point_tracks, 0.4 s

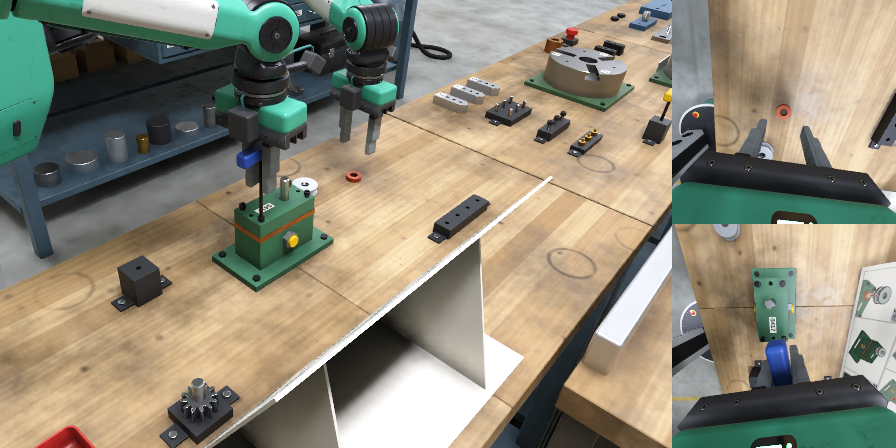R -101 -59 788, -7 81 58, 85 36 -39, 17. L 40 -152 1074, -8 81 58, 75 43 -51, 50. Camera 580, 7 -81 -58
0: (259.7, 95.5, 0.718)
1: (249.1, 174.4, 0.795)
2: (271.1, 183.5, 0.780)
10: (363.6, 77.8, 1.005)
11: (371.5, 147.1, 1.057)
12: (342.4, 133.4, 1.092)

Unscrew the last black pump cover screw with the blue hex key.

0: (259.9, 96.3, 0.718)
1: (253.2, 177.4, 0.791)
2: (266.0, 181.6, 0.785)
10: (363.6, 77.9, 1.005)
11: (371.5, 147.1, 1.057)
12: (342.3, 133.4, 1.092)
